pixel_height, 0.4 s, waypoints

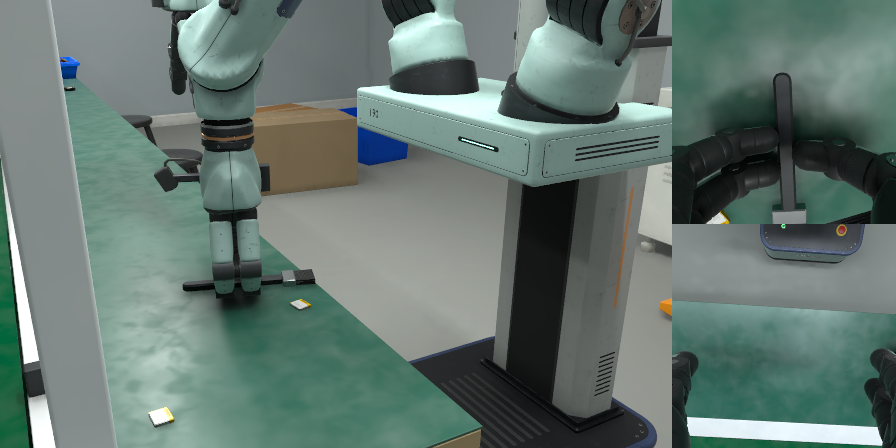R -223 138 1015, 0 100 0, 46 0 -89, 152, tips 0 -92 177, 15 90 178, -15 90 178. L -126 340 729, 0 100 0, -18 0 98, 9, tips 0 18 158, 15 -14 159, -15 -14 159. Camera 341, 0 34 94, 100 1 0

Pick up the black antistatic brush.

R192088203 L236276012500500500491t500485492i500512494m500511495
